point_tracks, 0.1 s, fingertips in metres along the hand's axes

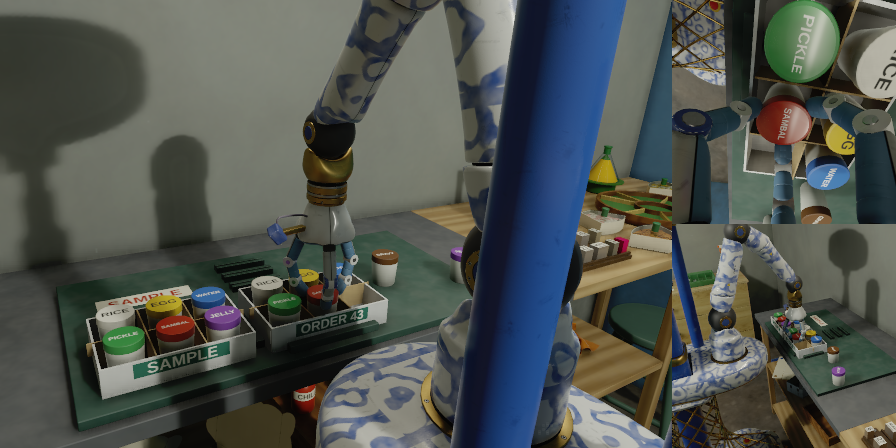R -21 106 816, -5 94 33, -19 -33 92, 45, tips 0 -30 147, 26 15 146, -27 15 146. Base. Camera 453, 4 -94 -34
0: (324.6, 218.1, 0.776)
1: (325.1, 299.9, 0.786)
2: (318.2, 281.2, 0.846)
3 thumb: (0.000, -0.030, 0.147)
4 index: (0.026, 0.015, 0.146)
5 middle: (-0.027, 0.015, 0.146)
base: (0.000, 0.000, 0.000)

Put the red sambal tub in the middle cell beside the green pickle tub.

0: (325.4, 218.5, 0.776)
1: (325.0, 298.1, 0.792)
2: (319.6, 283.5, 0.839)
3 thumb: (0.000, -0.026, 0.145)
4 index: (0.021, 0.012, 0.145)
5 middle: (-0.022, 0.011, 0.144)
